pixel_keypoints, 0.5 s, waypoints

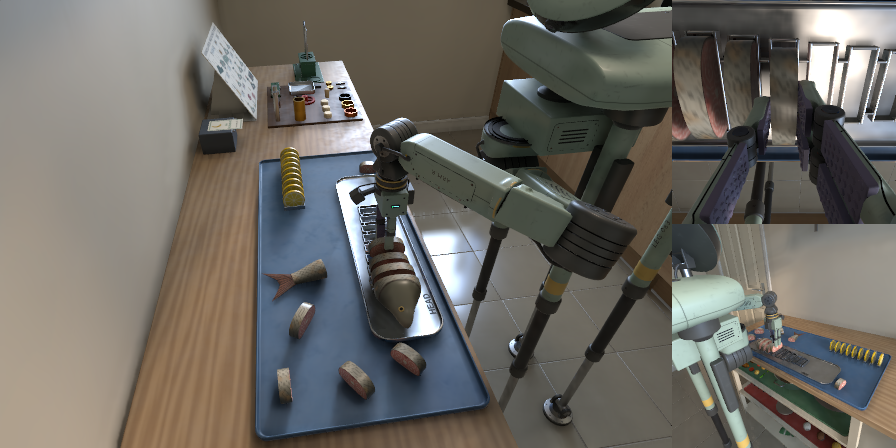R 116 32 945, 3 77 63, -14 -62 77, 19. Base. Camera 700, -2 -78 -63

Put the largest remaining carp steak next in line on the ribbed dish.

R553458504552529507548515501 B500500500
